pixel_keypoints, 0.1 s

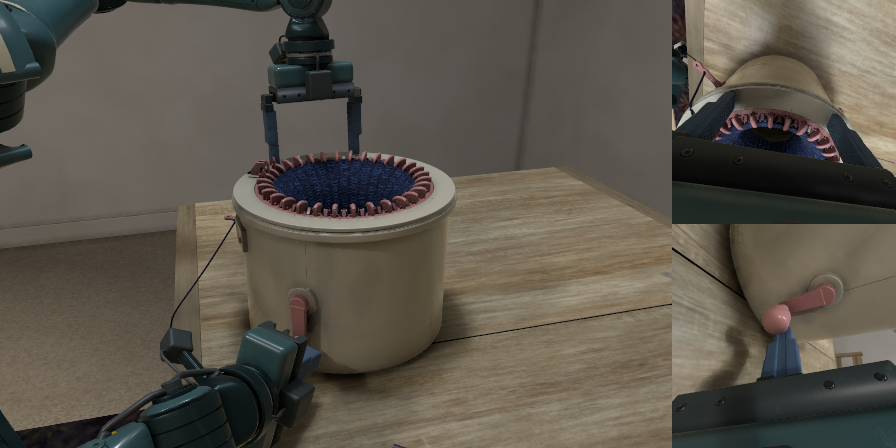R -31 149 629, 40 -6 92, 27 -95 -18, 0. L -30 -106 824, 4 94 33, 94 -16 31, 110. Camera 448, -2 -91 -40

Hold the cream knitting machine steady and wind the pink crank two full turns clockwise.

R394752522446713522451683522 L474273507521391507434408505
